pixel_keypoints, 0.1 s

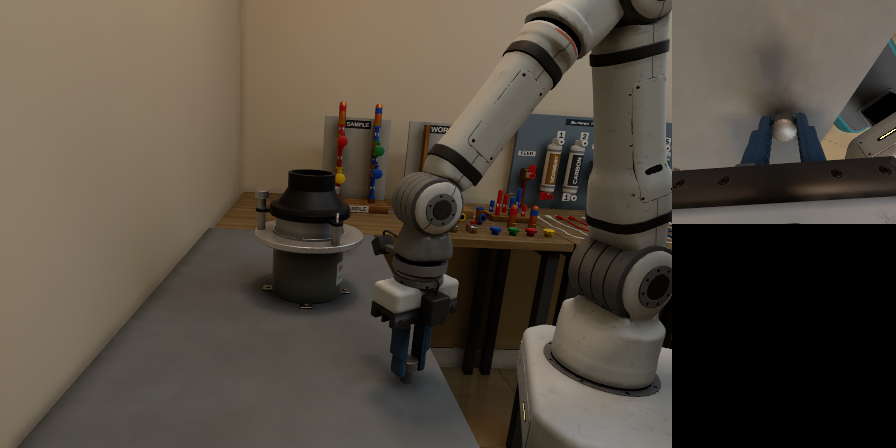R 99 190 597, -6 97 25, 84 -8 54, 24. Camera 1175, 6 -97 -25

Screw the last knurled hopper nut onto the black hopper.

R580578498566703510577697488
